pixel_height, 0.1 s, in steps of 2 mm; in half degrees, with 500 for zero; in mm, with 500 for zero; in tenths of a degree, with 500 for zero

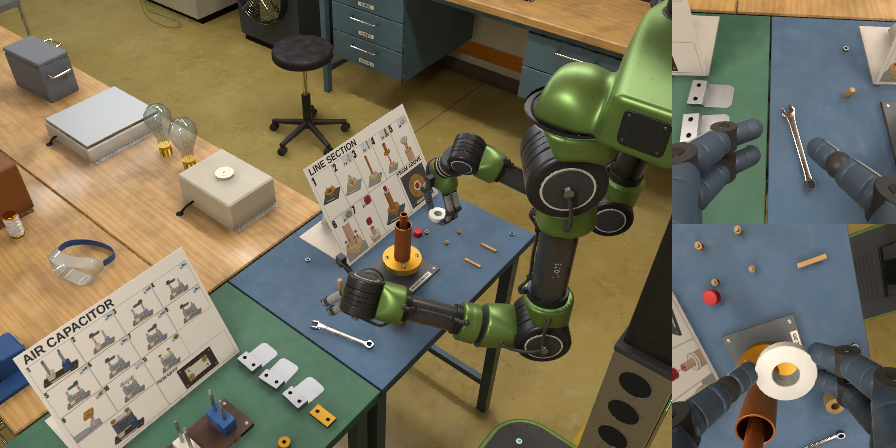R 221 1120 1305, -1 100 1, 57 1 -82, 38, tips 0 -28 145, 12 26 146, -12 29 146. L -32 1117 1019, -44 77 47, 73 0 68, 34, tips 0 27 145, 12 -25 147, -12 -25 146. Base. Camera 2200, -2 66 75, 100 4 0

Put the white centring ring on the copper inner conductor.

R420206557500492501485t500514496i500488497m500487497 L339296542500500500501t500501500i500499499m500500500 B500500500
